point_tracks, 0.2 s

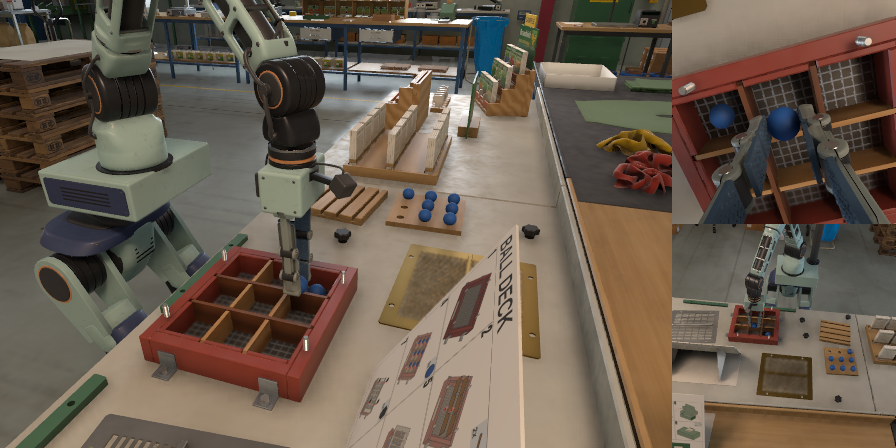R -59 77 705, -1 89 46, -31 44 -84, 28. Base. Camera 500, 0 -89 -46
0: (293.4, 202.2, 0.650)
1: (302.0, 265.8, 0.726)
2: (289.9, 282.7, 0.685)
base: (0.000, 0.000, 0.000)

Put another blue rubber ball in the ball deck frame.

0: (293.1, 204.9, 0.651)
1: (301.1, 269.3, 0.724)
2: (290.4, 284.2, 0.688)
